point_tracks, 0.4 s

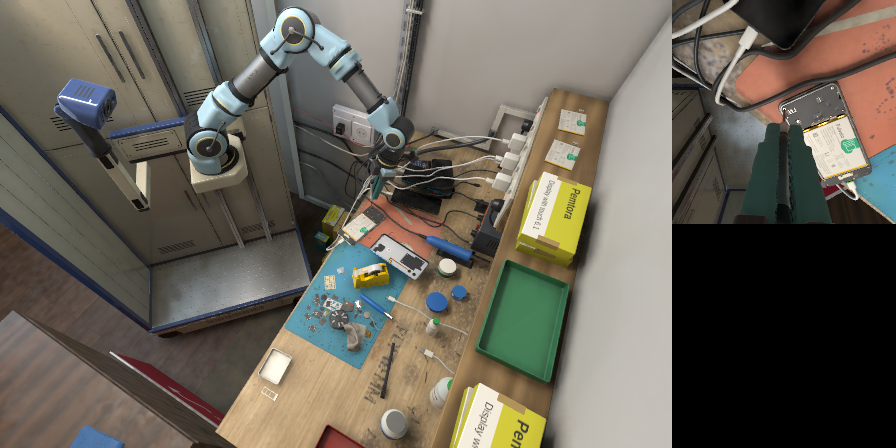R 125 -97 1162, -18 60 78, 18 80 -58, 7. Camera 970, -3 -58 -82
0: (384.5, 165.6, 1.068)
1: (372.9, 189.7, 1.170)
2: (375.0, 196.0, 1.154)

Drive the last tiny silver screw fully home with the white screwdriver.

0: (384.4, 168.5, 1.066)
1: (373.8, 191.5, 1.169)
2: (373.5, 196.3, 1.157)
